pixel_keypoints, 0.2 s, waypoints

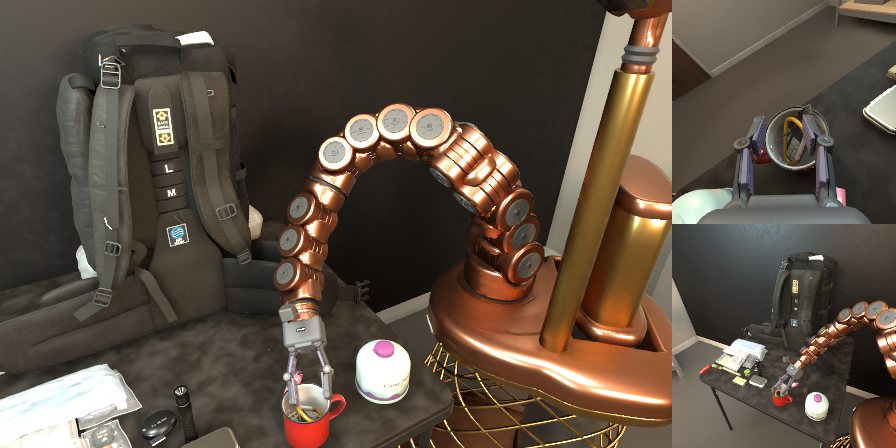R -45 297 834, 13 84 -53, -97 22 11, 47. Camera 1487, 0 -87 -49

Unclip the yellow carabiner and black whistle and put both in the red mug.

R467653499
